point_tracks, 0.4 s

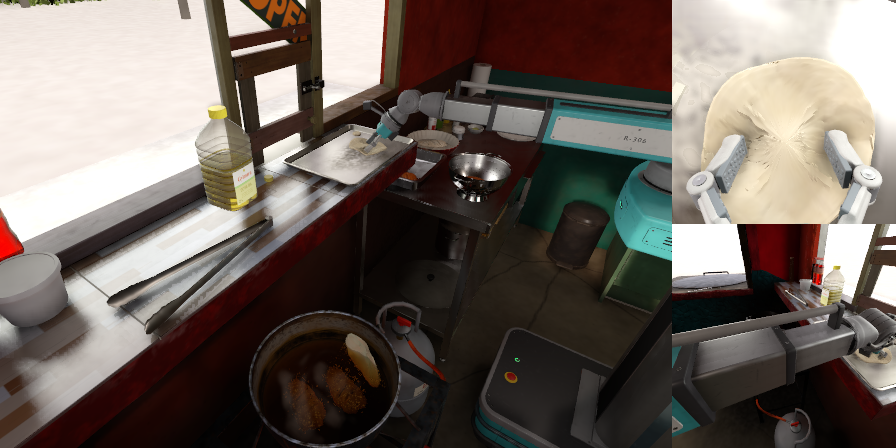R 103 -253 1230, -62 58 52, 15 -57 81, 60. Camera 1628, 0 -82 -57
0: (392.2, 118.9, 1.167)
1: (365.4, 150.6, 1.198)
2: (367.4, 140.9, 1.262)

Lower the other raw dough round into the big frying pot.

0: (393.3, 119.1, 1.168)
1: (366.0, 149.3, 1.202)
2: (367.5, 141.6, 1.255)
